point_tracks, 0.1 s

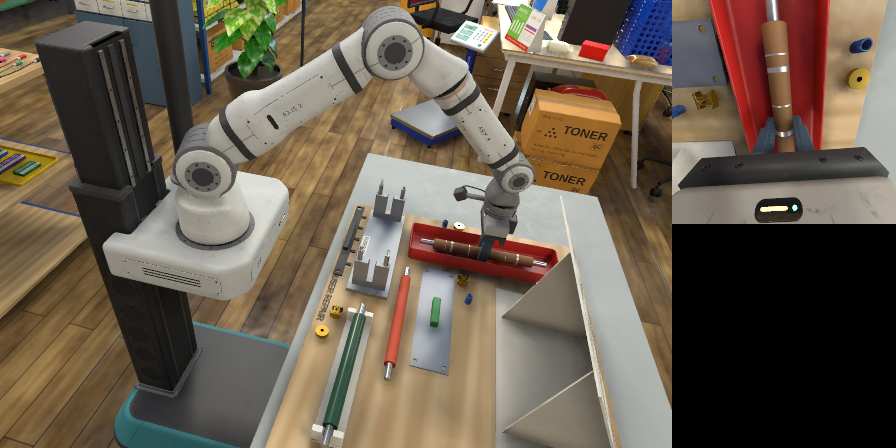R 343 66 1069, -7 77 63, 21 -61 77, 24. Base. Camera 733, 7 -77 -63
0: (496.6, 210.6, 0.993)
1: (481.8, 257.3, 1.052)
2: (481.2, 245.0, 1.086)
base: (0.000, 0.000, 0.000)

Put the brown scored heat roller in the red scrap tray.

0: (495.8, 212.4, 0.995)
1: (481.0, 255.6, 1.063)
2: (480.7, 249.7, 1.079)
